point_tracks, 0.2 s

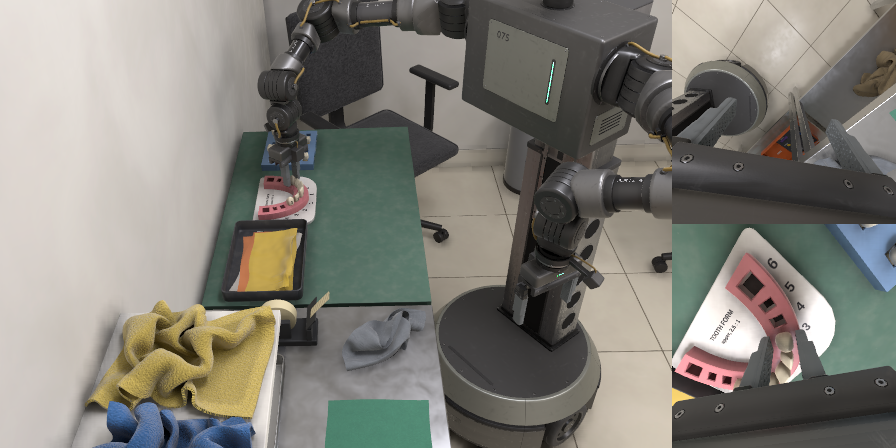R -125 -128 1835, 5 78 63, 61 -52 60, 28. L 405 161 1280, 5 77 63, -89 32 -33, 108. Base. Camera 1096, -5 -78 -63
0: (286.4, 140.8, 1.759)
1: (284.9, 181.5, 1.820)
2: (296.1, 173.2, 1.849)
10: (551.6, 260.1, 1.203)
11: (515.6, 317.1, 1.259)
12: (566.8, 293.6, 1.300)
base: (0.000, 0.000, 0.000)

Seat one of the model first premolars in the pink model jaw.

0: (285.9, 136.2, 1.750)
1: (283.8, 177.7, 1.810)
2: (296.2, 168.6, 1.842)
10: (551.7, 260.2, 1.203)
11: (515.7, 317.2, 1.259)
12: (566.9, 293.6, 1.300)
